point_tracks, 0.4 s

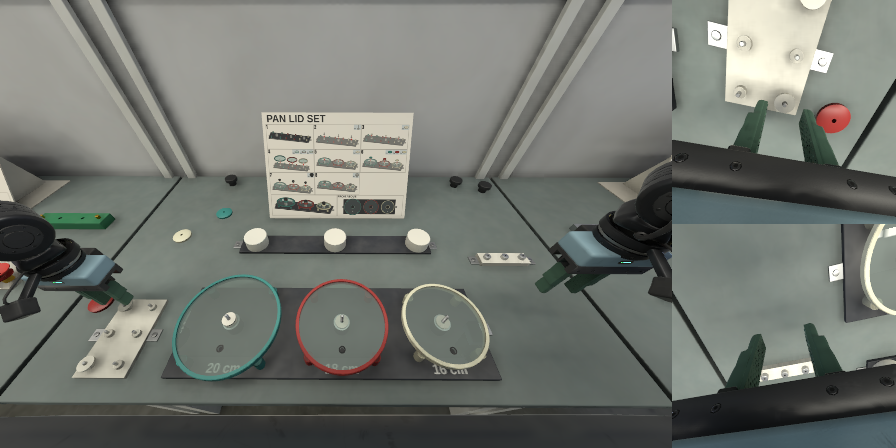R 405 111 406, 0 70 72, -100 -1 0, 44. L -460 154 465, 0 70 72, -100 0 1, 37. Base. Head 0 46. Camera 496, 0 -70 -72
0: (618.4, 241.9, 0.321)
1: (576.3, 284.3, 0.406)
2: (540.6, 284.0, 0.407)
10: (62.4, 264.5, 0.379)
11: (99.4, 297.0, 0.465)
12: (126.7, 297.2, 0.465)
base: (0.000, 0.000, 0.000)
head: (-0.001, 0.802)

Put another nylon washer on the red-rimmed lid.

0: (618.4, 242.0, 0.321)
1: (576.3, 284.4, 0.406)
2: (540.7, 284.1, 0.407)
10: (72.8, 271.2, 0.394)
11: (106.8, 301.5, 0.480)
12: (133.2, 301.6, 0.480)
